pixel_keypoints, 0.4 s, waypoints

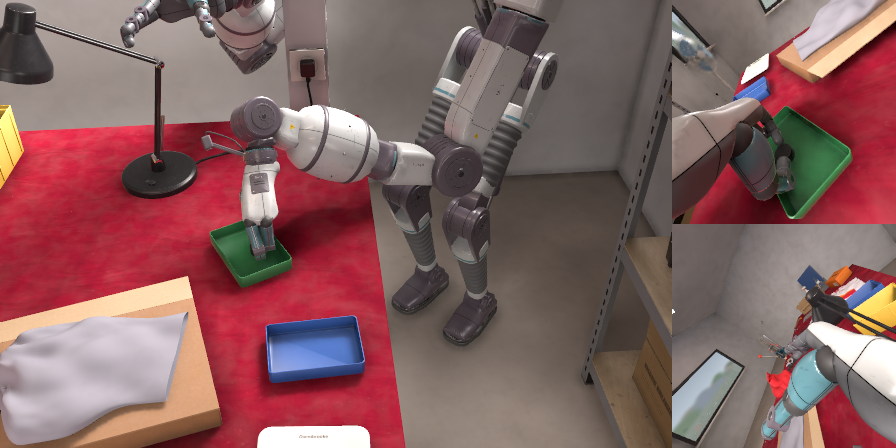R -296 -342 1329, -1 71 -71, -100 2 3, 119, tips 21 -14 152, 30 130 154, 6 130 154. L -150 47 1487, 2 79 61, -18 -60 78, 12, tips 25 -35 132, 26 -81 134, 9 -54 87. Camera 984, -3 -78 -63

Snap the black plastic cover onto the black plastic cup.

R343162499371212499293215499t500500500i500500500m500500500 L418461498424528496425538502t500498501i500506500m500500500
